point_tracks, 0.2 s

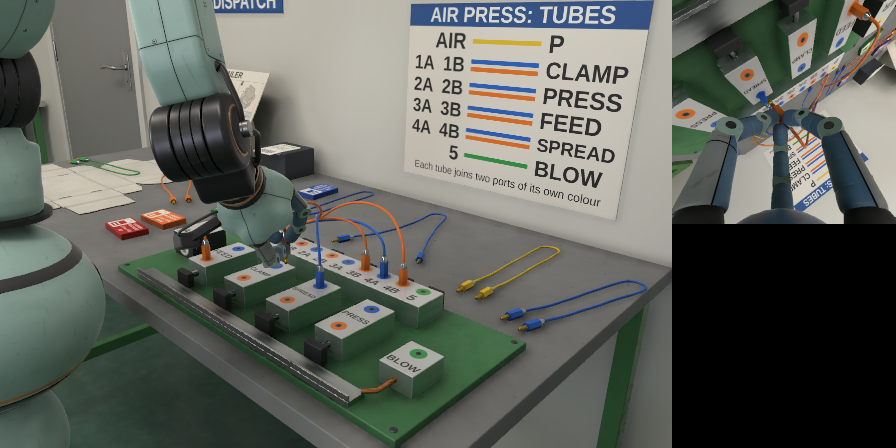R -71 16 770, 22 38 90, 0 -92 39, 7, tips 0 -15 147, 10 1 145, -10 0 145. Base. Camera 406, 0 -94 -34
0: (249.6, 196.7, 0.662)
1: (280.9, 244.9, 0.764)
2: (281.6, 225.9, 0.775)
3: (0.000, -0.015, 0.147)
4: (0.010, 0.001, 0.145)
5: (-0.010, 0.000, 0.145)
base: (0.000, 0.000, 0.000)

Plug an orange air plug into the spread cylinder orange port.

0: (252.1, 220.1, 0.665)
1: (281.5, 262.3, 0.769)
2: (282.7, 248.0, 0.777)
4: (-0.005, -0.001, 0.137)
5: (0.005, -0.001, 0.137)
